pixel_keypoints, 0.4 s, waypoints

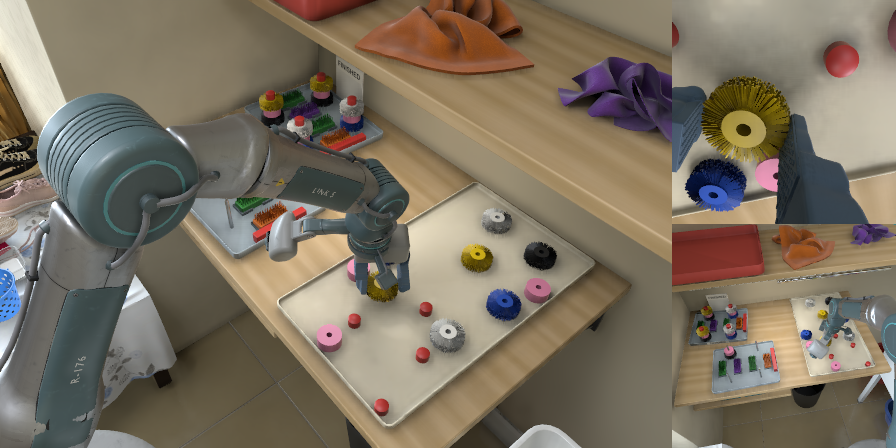R 53 102 990, 1 58 82, -100 2 -1, 53. Base. Camera 816, -1 -71 -70

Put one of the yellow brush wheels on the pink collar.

R503443501521508500485508501 B500500500
